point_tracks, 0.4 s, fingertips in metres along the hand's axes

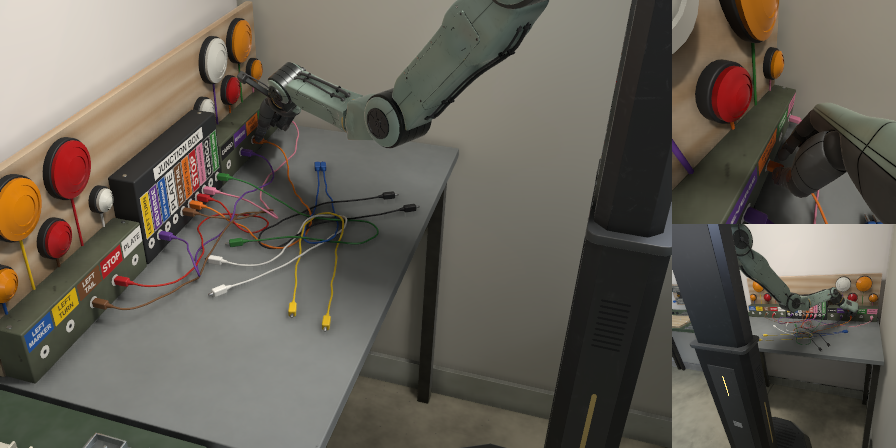R -181 -223 1881, -44 66 60, 31 -52 80, 3, tips 18 42 148, 22 73 149, 8 54 76, -14 51 67. Base. Camera 880, -1 -84 -54
0: (280.6, 94.4, 1.808)
1: (259.2, 133.9, 1.872)
2: (262.8, 129.9, 1.890)
3 thumb: (0.018, 0.042, 0.148)
4 index: (0.022, 0.073, 0.149)
5 middle: (0.008, 0.054, 0.076)
6 ring: (-0.014, 0.051, 0.067)
base: (0.000, 0.000, 0.000)

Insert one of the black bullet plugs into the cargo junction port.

0: (290.5, 87.0, 1.787)
1: (268.9, 128.7, 1.846)
2: (273.5, 123.5, 1.871)
3 thumb: (0.019, 0.036, 0.149)
4 index: (0.021, 0.077, 0.150)
5 middle: (0.008, 0.053, 0.084)
6 ring: (-0.013, 0.048, 0.078)
